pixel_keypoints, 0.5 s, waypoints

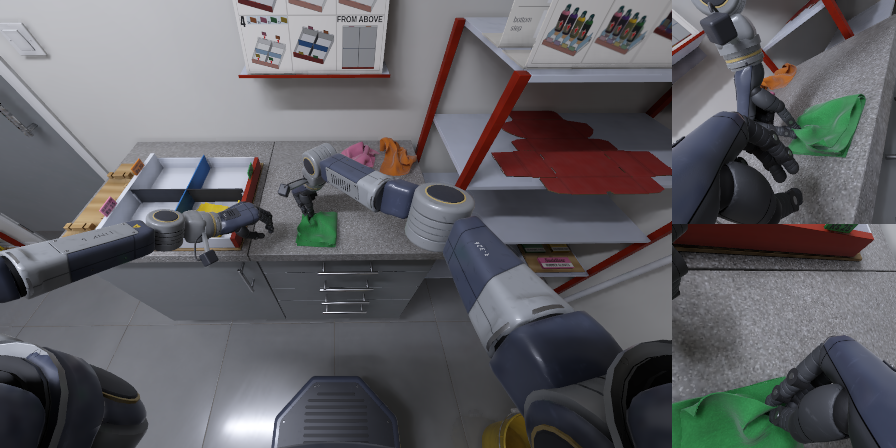R -87 -35 783, 17 74 65, -65 -41 64, 0, tips 13 40 125, 23 48 125, 2 47 125, -10 44 56, -22 42 51. L -199 21 688, 29 38 88, -71 70 -7, 12, tips 15 -33 124, 24 -60 125, 6 -60 125, -10 -40 66, -22 -39 60. Base. Head 0 52. Camera 634, 0 -61 -79

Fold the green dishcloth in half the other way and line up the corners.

R457439500471487504466484502t504520492i497491496m503491495r500500500l500500500 L401483500425515501431506500t500500500i500500500m500500500r500500501l500501500 B500500500
